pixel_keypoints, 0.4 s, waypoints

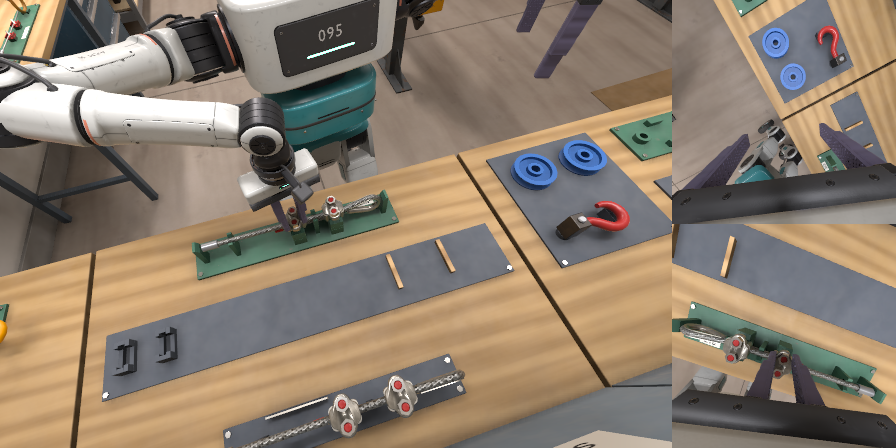R -90 -8 647, 5 48 87, -88 44 -19, 28. L 362 -324 554, 4 48 88, -6 88 -48, 128. Base. Camera 646, -5 -48 -87

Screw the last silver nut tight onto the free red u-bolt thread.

R446443499460488497454497501 L739127500 B500500500
